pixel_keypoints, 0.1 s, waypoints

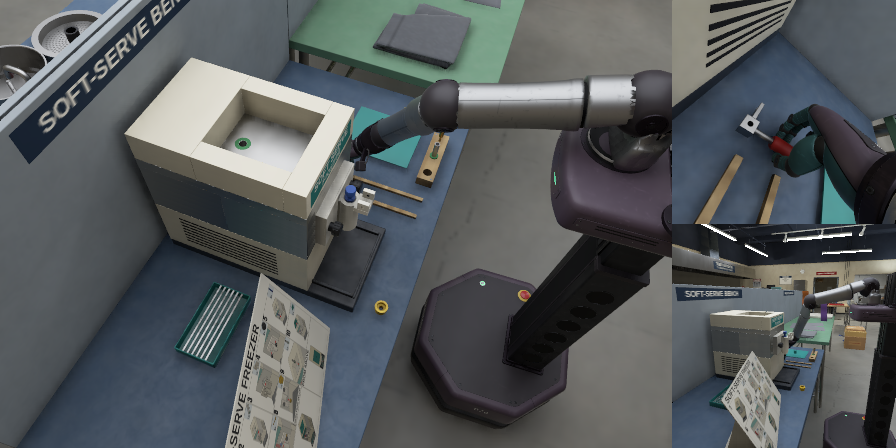R 10 -152 1505, -4 55 83, -93 -34 17, 21, tips 15 28 124, 24 64 125, 7 64 125, -10 40 66, -21 39 60. Base. Camera 1188, 4 -55 -83

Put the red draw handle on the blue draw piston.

R504383500507426500497421499t500502500i500498500m500498500r500500500l501500499 B500500500
